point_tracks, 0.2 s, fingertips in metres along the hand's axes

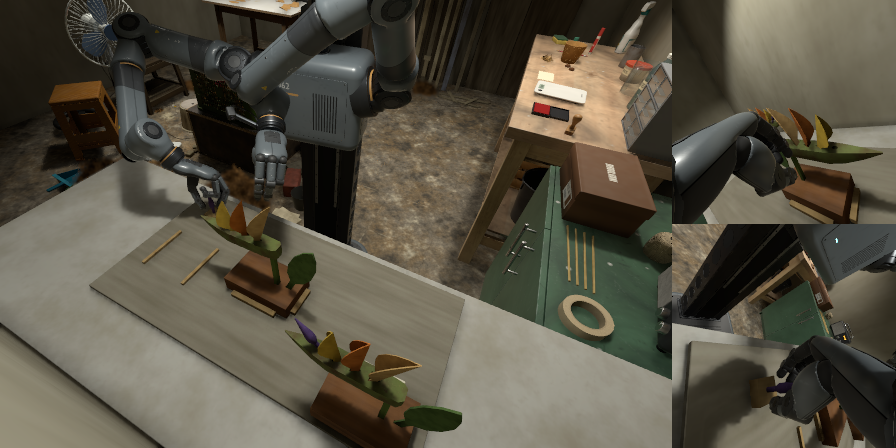R -346 -59 919, 6 90 44, 96 -17 22, 28, tips 17 25 124, 26 69 125, 6 69 124, -13 40 67. L -164 -71 729, -16 95 28, -32 -32 89, 15, tips 17 -31 123, 25 -62 125, 6 -62 124, -13 -40 67. Base. Camera 691, 4 -70 -71
0: (199.4, 158.9, 0.866)
1: (200.7, 202.9, 0.913)
2: (218.7, 200.2, 0.924)
3 thumb: (0.017, 0.025, 0.124)
4 index: (0.026, 0.069, 0.125)
5 middle: (0.006, 0.069, 0.124)
6 ring: (-0.013, 0.040, 0.067)
10: (265.7, 135.1, 0.695)
11: (259.2, 189.0, 0.745)
12: (261.1, 192.7, 0.714)
13 thumb: (0.017, -0.031, 0.123)
14 index: (0.025, -0.062, 0.125)
15 middle: (0.006, -0.062, 0.124)
16 ring: (-0.013, -0.040, 0.067)
base: (0.000, 0.000, 0.000)

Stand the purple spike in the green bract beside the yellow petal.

0: (199.5, 158.8, 0.866)
1: (201.1, 202.7, 0.913)
2: (218.5, 200.1, 0.924)
3 thumb: (0.017, 0.027, 0.124)
4 index: (0.026, 0.067, 0.125)
5 middle: (0.006, 0.068, 0.124)
6 ring: (-0.013, 0.041, 0.066)
10: (265.8, 135.0, 0.695)
11: (259.3, 189.0, 0.745)
12: (261.2, 192.7, 0.714)
